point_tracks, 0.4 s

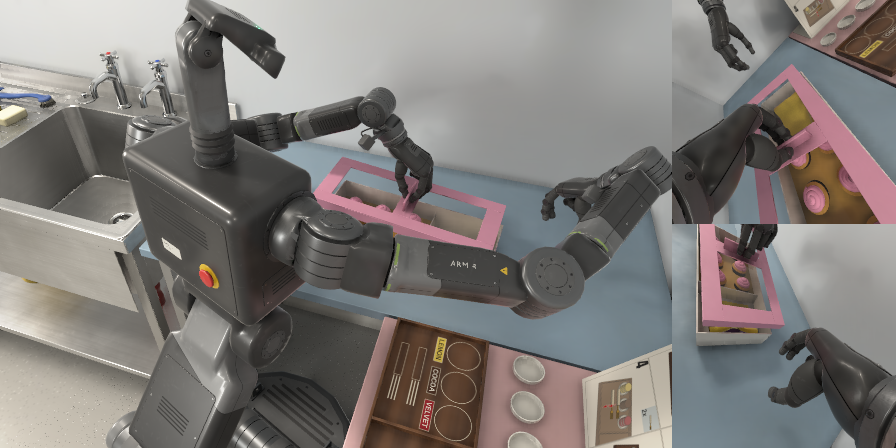R 479 0 1043, -1 75 66, -44 -60 67, 54, tips 14 12 124, 24 82 126, 6 81 125, -10 40 66, -21 39 60. L 174 -68 1155, -1 75 67, -90 -29 31, 1, tips 15 -38 124, 23 -54 125, 6 -54 125, -10 -42 56, -22 -42 51. Base. Camera 857, 1 -75 -66
0: (579.9, 176.9, 0.964)
1: (574.2, 233.5, 1.019)
2: (548.0, 212.5, 1.068)
3: (0.014, 0.012, 0.124)
4: (0.024, 0.082, 0.126)
5: (0.006, 0.081, 0.125)
6: (-0.010, 0.040, 0.066)
7: (-0.021, 0.039, 0.060)
10: (415.4, 151.0, 1.075)
11: (405.0, 192.9, 1.158)
12: (413.4, 195.3, 1.152)
13: (0.015, -0.038, 0.124)
14: (0.023, -0.054, 0.125)
15: (0.006, -0.054, 0.125)
16: (-0.010, -0.042, 0.056)
17: (-0.022, -0.042, 0.051)
base: (0.000, 0.000, 0.000)

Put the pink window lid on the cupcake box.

0: (579.7, 176.6, 0.964)
1: (574.0, 233.2, 1.019)
2: (547.8, 212.3, 1.069)
4: (0.023, 0.082, 0.126)
7: (-0.021, 0.039, 0.059)
10: (415.6, 151.5, 1.073)
11: (405.3, 193.6, 1.156)
12: (413.5, 195.9, 1.150)
13: (0.017, -0.056, 0.116)
14: (0.021, -0.045, 0.121)
15: (0.005, -0.045, 0.120)
16: (-0.011, -0.042, 0.056)
17: (-0.021, -0.041, 0.051)
